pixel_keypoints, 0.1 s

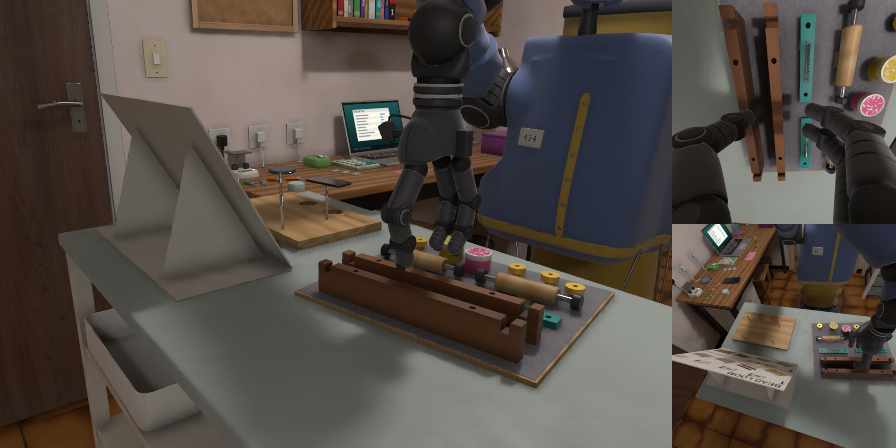R 124 26 698, 0 96 29, 72 -20 66, 65, tips 0 -51 177, 15 36 178, -15 36 178. Base. Camera 319, 0 -96 -29

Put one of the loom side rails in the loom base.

R590403502571546510598529495t500512500i500488500m500488500 B500500500
